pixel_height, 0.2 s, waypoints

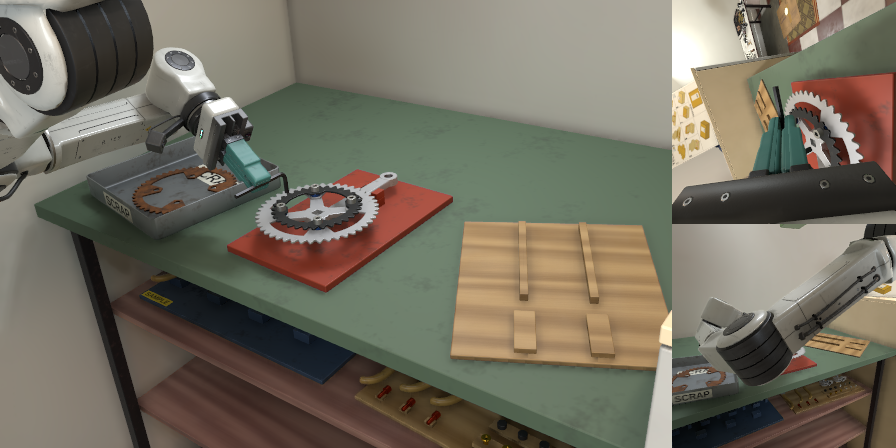R -151 457 974, 56 50 -66, -36 87 35, 5. Base. Camera 575, -4 48 87, 100 9 0

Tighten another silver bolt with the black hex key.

R276171118500487500495 B500500500
